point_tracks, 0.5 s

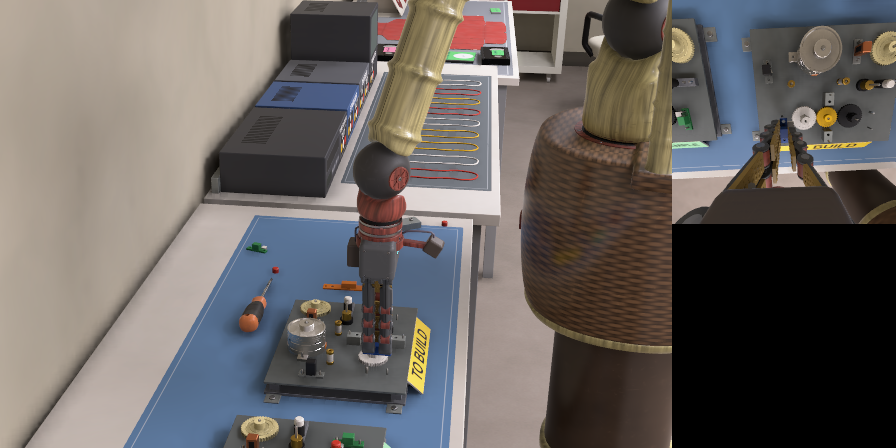R 64 176 1480, 0 91 42, 15 -41 90, 11. Base. Camera 847, 0 -91 -41
0: (378.4, 267.9, 1.431)
1: (375.7, 342.5, 1.466)
2: (377.9, 332.0, 1.495)
base: (0.000, 0.000, 0.000)

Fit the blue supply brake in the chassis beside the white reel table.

0: (378.1, 278.4, 1.437)
1: (376.2, 350.9, 1.477)
2: (377.6, 344.2, 1.495)
